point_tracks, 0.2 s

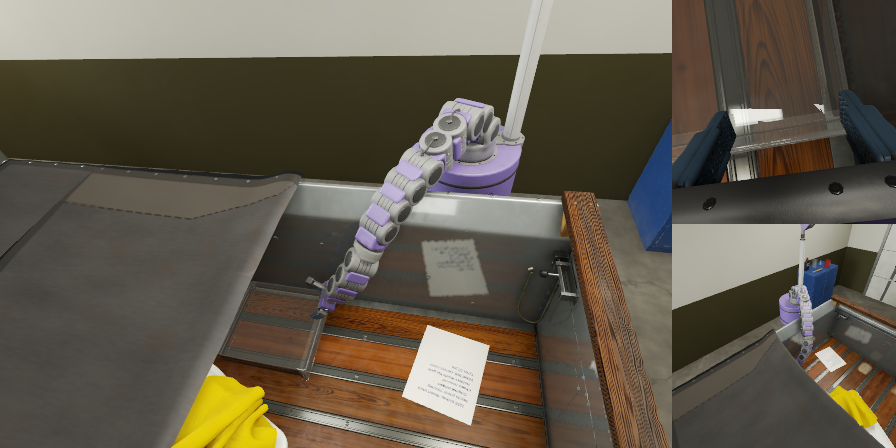R -64 289 1449, -39 39 83, 21 -84 50, 93. Base. Camera 1309, -11 -70 -71
0: (330.0, 294.1, 1.350)
1: (313.8, 317.0, 1.421)
2: (320.9, 288.0, 1.478)
base: (0.000, 0.000, 0.000)

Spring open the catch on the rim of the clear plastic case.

0: (330.0, 295.3, 1.353)
1: (314.0, 318.0, 1.426)
2: (321.1, 288.6, 1.482)
